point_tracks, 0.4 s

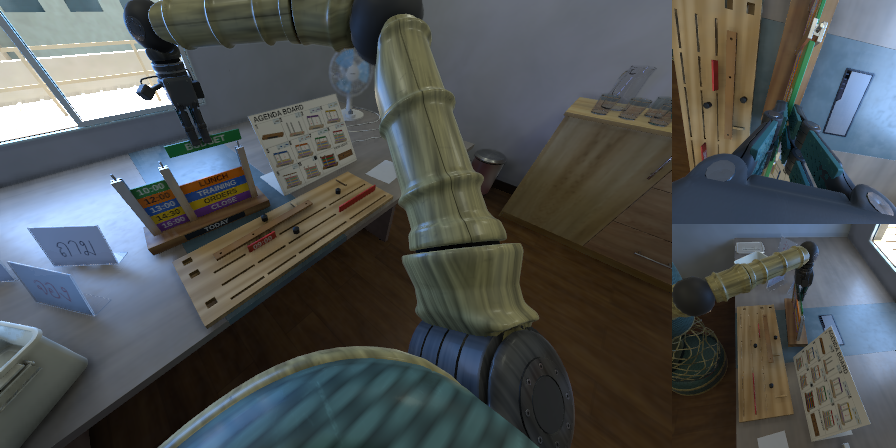R -383 -243 626, 0 72 69, -61 -55 57, 5. Camera 545, 0 -72 -69
0: (177.1, 87.1, 0.543)
1: (199.4, 137.5, 0.619)
2: (197.0, 134.6, 0.634)

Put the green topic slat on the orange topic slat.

0: (171.0, 95.8, 0.553)
1: (193.5, 144.1, 0.631)
2: (191.8, 141.6, 0.642)
